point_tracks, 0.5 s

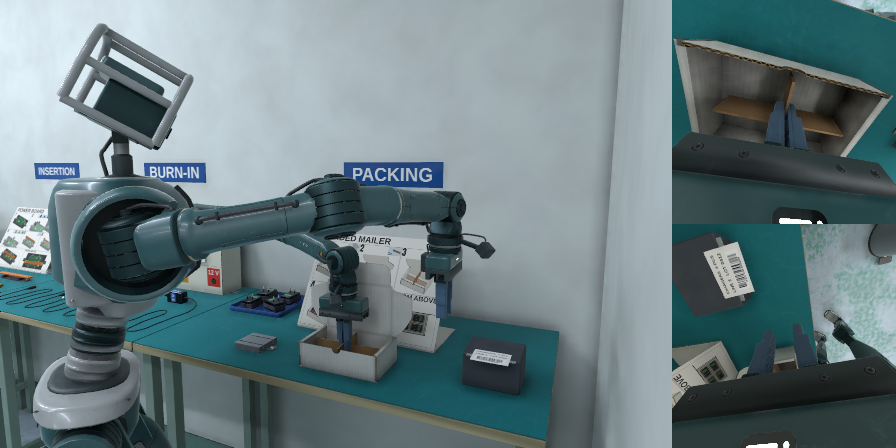R 217 173 964, 1 99 14, -45 13 -88, 24. L 21 291 1146, 3 99 13, -90 -4 44, 2. Base. Camera 493, -1 -99 -14
0: (443.9, 250.2, 0.948)
1: (445.4, 305.7, 0.984)
2: (439.7, 312.0, 0.945)
10: (342.7, 295.9, 1.130)
11: (339.7, 343.9, 1.151)
12: (348.1, 345.3, 1.141)
base: (0.000, 0.000, 0.000)

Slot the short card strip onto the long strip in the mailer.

0: (443.8, 250.2, 0.948)
1: (445.3, 305.6, 0.984)
2: (439.7, 311.9, 0.945)
10: (342.5, 299.9, 1.132)
11: (339.3, 347.7, 1.153)
12: (348.2, 349.2, 1.142)
